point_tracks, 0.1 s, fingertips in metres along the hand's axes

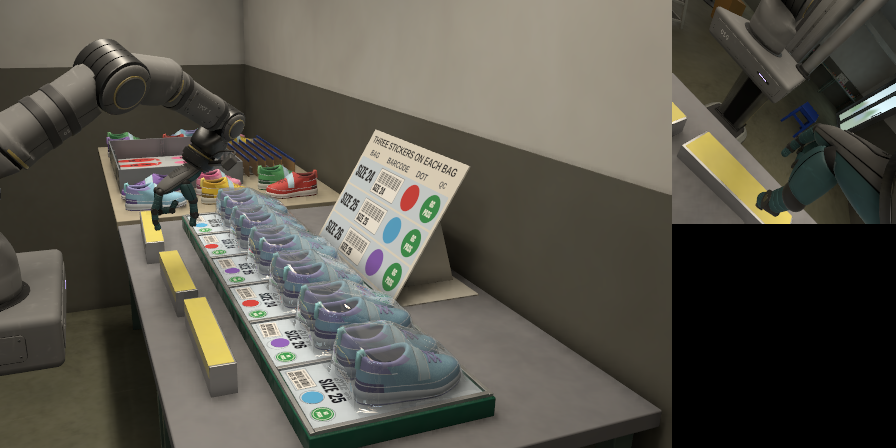R -307 -2 1285, -1 95 30, -93 11 -35, 35, tips 13 7 105, 13 72 105, 5 36 63. Base. Camera 505, 1 -95 -30
0: (169.7, 160.2, 1.249)
1: (188.5, 220.4, 1.295)
2: (159.3, 223.4, 1.276)
3 thumb: (0.013, 0.007, 0.105)
4 index: (0.013, 0.072, 0.105)
5 middle: (0.005, 0.036, 0.063)
base: (0.000, 0.000, 0.000)

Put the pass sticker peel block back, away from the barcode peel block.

0: (169.6, 175.0, 1.259)
1: (188.2, 234.1, 1.305)
2: (159.2, 237.4, 1.285)
5 middle: (0.005, 0.037, 0.063)
